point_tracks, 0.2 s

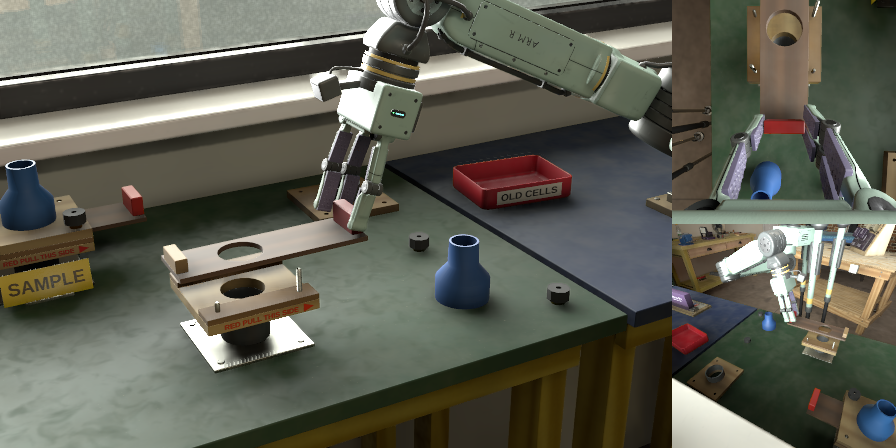R 13 -21 1074, -28 93 24, -45 -35 82, 48. Camera 542, -2 -92 -40
0: (377.8, 103.6, 1.046)
1: (360.8, 215.2, 1.046)
2: (333.2, 195.2, 1.102)

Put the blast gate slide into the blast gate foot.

0: (378.1, 106.1, 1.047)
1: (359.1, 216.2, 1.051)
2: (335.2, 198.8, 1.100)
